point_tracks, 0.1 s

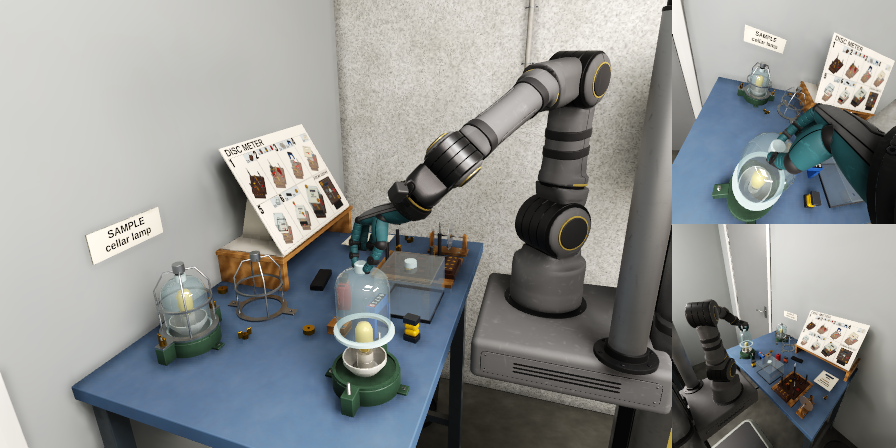R 40 63 723, -27 96 9, -58 -24 78, 9, tips 13 24 104, 13 53 105, 6 38 53. Base. Camera 532, -6 -94 -33
0: (381.7, 190.0, 0.712)
1: (366.0, 265.4, 0.712)
2: (354.7, 259.7, 0.734)
3: (0.013, 0.024, 0.104)
4: (0.013, 0.053, 0.105)
5: (0.006, 0.038, 0.053)
base: (0.000, 0.000, 0.000)

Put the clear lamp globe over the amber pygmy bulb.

0: (382.4, 207.2, 0.721)
1: (365.4, 280.7, 0.725)
2: (357.6, 276.5, 0.740)
3: (0.014, 0.034, 0.101)
4: (0.014, 0.044, 0.102)
